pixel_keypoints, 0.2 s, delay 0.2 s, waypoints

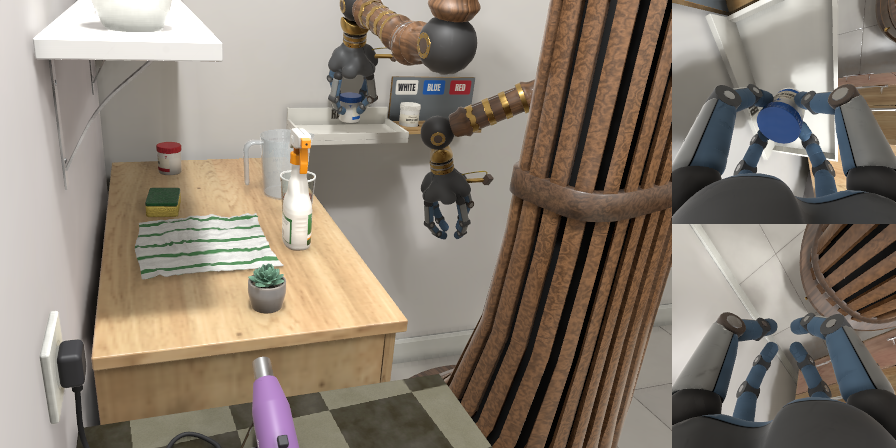R 309 13 1615, 22 84 50, -85 41 -32, 33, tips 0 -27 179, 26 0 179, 0 26 179, -26 0 179. L 40 -330 1648, -4 71 70, 74 49 -46, 48, tips 0 33 178, 34 0 178, -1 -34 178, -35 1 178. Base. Camera 1319, 6 -92 -39

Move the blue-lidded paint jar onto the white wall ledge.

R608448500622499501604513499t500499499i500500500m500500500r500500500 L520275522525337523513325521t499485493i483497493m501518493r523505488 B500500499
